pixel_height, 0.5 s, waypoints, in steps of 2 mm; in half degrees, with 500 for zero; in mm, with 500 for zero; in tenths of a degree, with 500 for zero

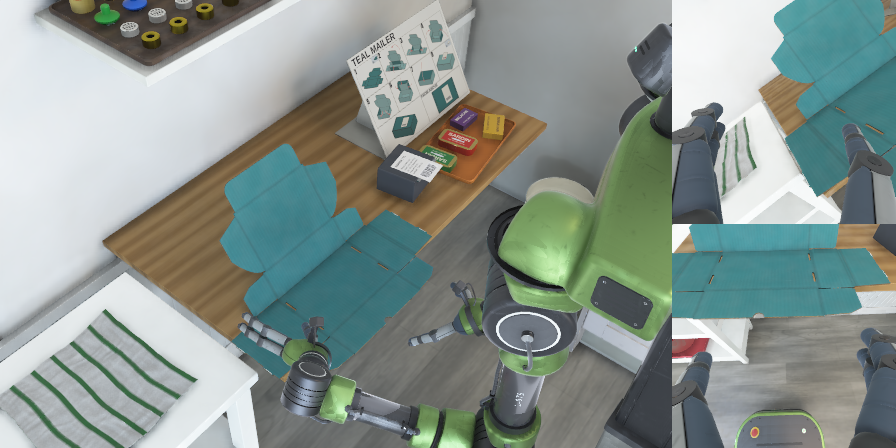R 217 1289 998, -59 62 52, 62 -6 78, 126, tips 0 -87 138, 12 86 139, -12 86 139. L -116 1195 898, -54 25 81, 76 55 34, 126, tips 0 75 145, 12 -74 147, -12 -74 147. Base. Camera 2221, 0 71 70, 100 0 0

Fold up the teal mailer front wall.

R416321456500500500500t500500500i500500500m500500500 L285305501483467453500t500500500i500500500m500500500
